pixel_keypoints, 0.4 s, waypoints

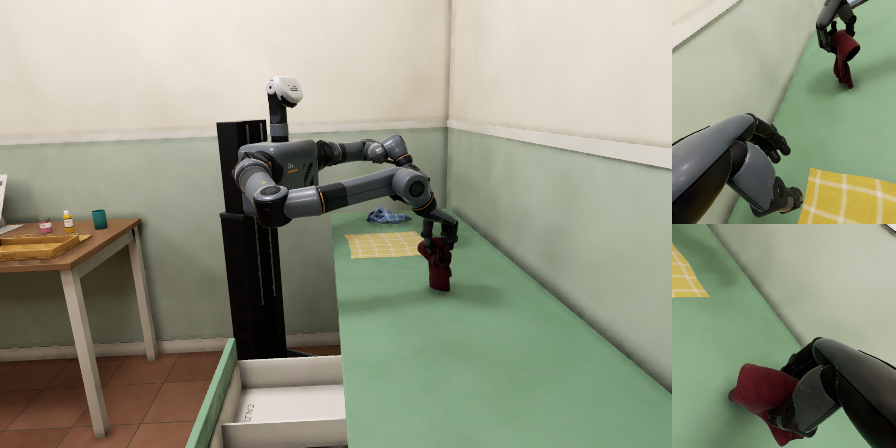R 286 68 1243, 5 96 26, 90 -16 41, 24, tips 16 23 123, 25 63 125, 6 63 125, -13 41 66. L 285 -81 1595, 4 96 26, -73 -15 67, 44, tips 17 -16 123, 26 -77 124, 6 -77 125, -13 -40 67. Base. Camera 1338, -4 -96 -26

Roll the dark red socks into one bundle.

R602491427596560429607556430t500502500i500498499m500500499r500500500 L578415501570463503587466498t500500500i500500500m500500500r500500500 B500500500
